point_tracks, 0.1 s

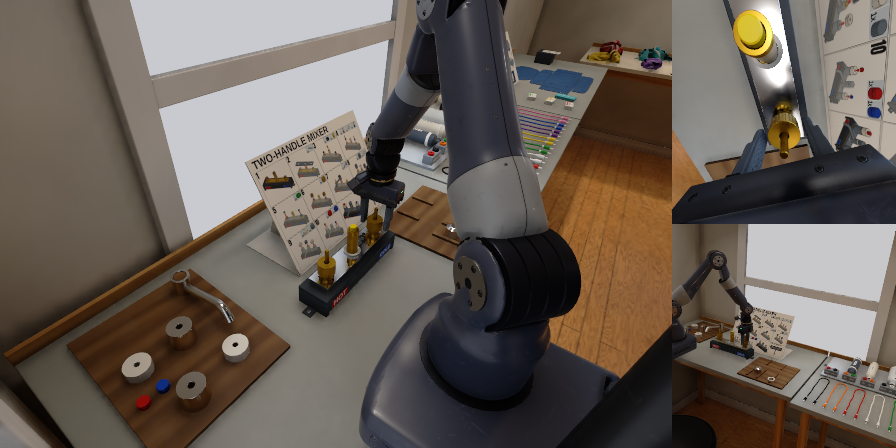R 99 -8 926, -3 79 61, -85 -34 40, 52. Base. Camera 655, 3 -79 -61
0: (379.2, 178.9, 0.853)
1: (387.2, 225.0, 0.912)
2: (361.6, 215.2, 0.941)
base: (0.000, 0.000, 0.000)

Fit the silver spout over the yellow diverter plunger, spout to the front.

0: (379.7, 173.3, 0.845)
1: (387.7, 220.4, 0.903)
2: (361.9, 210.7, 0.932)
